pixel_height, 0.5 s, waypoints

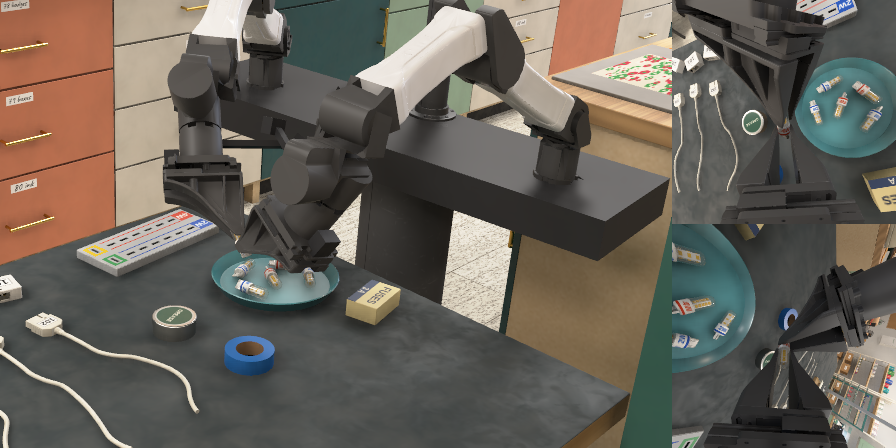R -80 586 1251, 14 65 -75, 6 -76 -64, 15. L -68 595 1231, -51 84 18, 67 26 69, 15. Camera 697, 3 41 91, 100 -8 0

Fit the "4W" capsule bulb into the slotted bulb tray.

R238229112500500500496 L246241105500500500519
